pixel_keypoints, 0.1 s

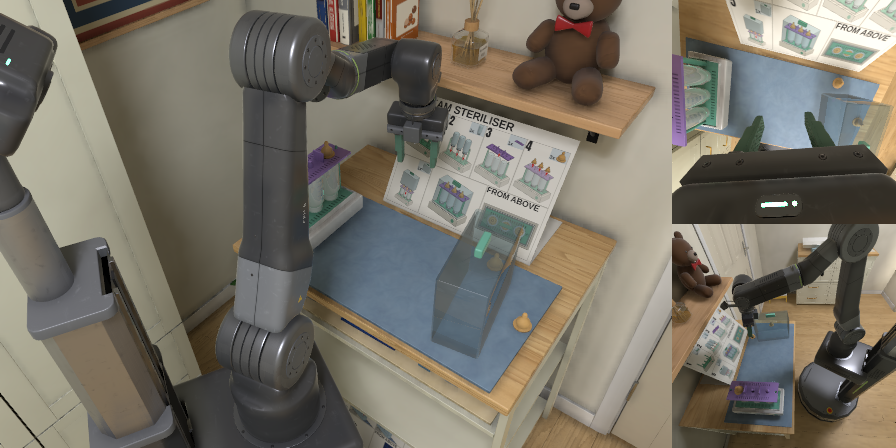R 168 -137 1142, 10 67 74, 93 21 -31, 58. Base. Camera 1698, -6 -76 -65

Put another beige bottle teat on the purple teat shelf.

R603346472582411475621419477 B500500500
